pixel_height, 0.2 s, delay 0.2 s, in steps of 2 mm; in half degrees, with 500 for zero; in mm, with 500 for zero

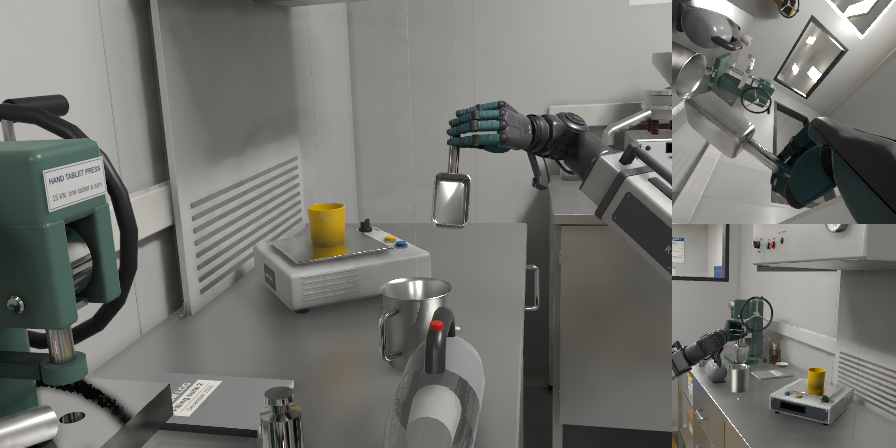R 195 142 1219, -99 4 10, -11 -34 -94, 11, tips 15 35 121, 20 61 122, 3 60 123, -12 59 118, -27 59 108. Camera 1315, -1 22 98, 100 6 0

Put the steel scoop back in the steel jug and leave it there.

R442143589530490495489t502518493i500489497m500496499r501497499l500500500
